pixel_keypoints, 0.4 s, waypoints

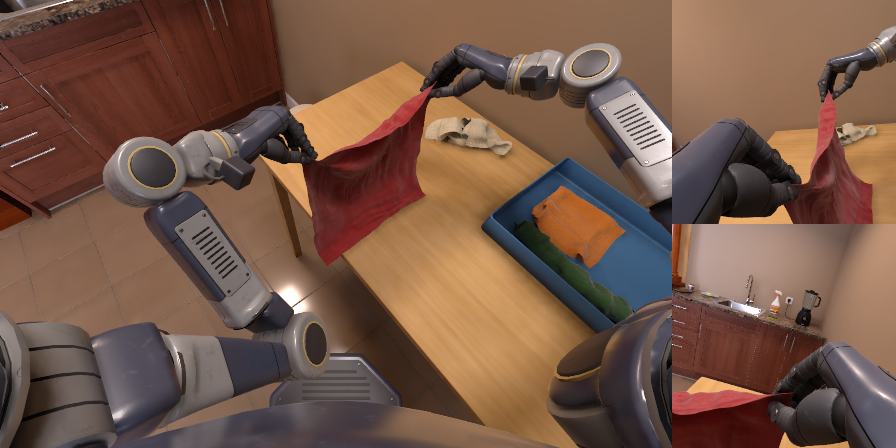R 186 -257 580, -60 26 76, -43 -90 -2, 0, tips 20 46 122, 21 58 126, 4 51 124, -13 49 121, -27 51 109. L -47 -113 486, 55 22 81, -30 95 -6, 0, tips 14 -43 125, 23 -49 125, 4 -50 127, -12 -47 121, -28 -49 109. Base. Head 0 60. Camera 1521, 0 -50 -87

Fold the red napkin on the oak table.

R635244554582310549578296549t498520489i499482492m500496498r500500500l500500500 L406339568459399558462383558t504470486i496516492m501510495r500500500l500500500 B500500500
